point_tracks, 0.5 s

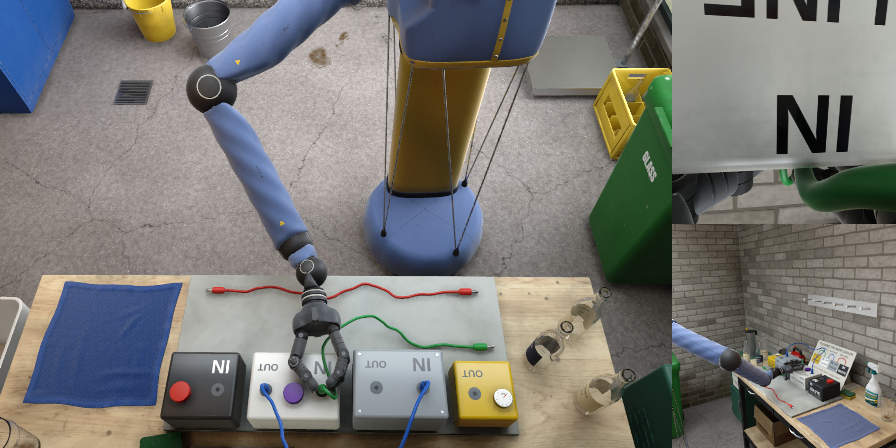R -29 340 1129, 11 84 -52, 99 -13 1, 16, tips 0 -21 176, 15 18 177, -15 17 177. Base. Camera 1283, -2 -53 -85
0: (316.2, 327.6, 1.192)
1: (313.2, 381.5, 1.129)
2: (329.7, 379.3, 1.129)
3: (0.000, -0.021, 0.176)
4: (0.015, 0.018, 0.177)
5: (-0.015, 0.017, 0.177)
base: (0.000, 0.000, 0.000)

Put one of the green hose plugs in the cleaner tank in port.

0: (315.0, 324.2, 1.160)
1: (310.6, 381.6, 1.124)
2: (331.4, 379.0, 1.127)
3: (0.000, -0.023, 0.177)
4: (0.015, 0.025, 0.179)
5: (-0.015, 0.022, 0.178)
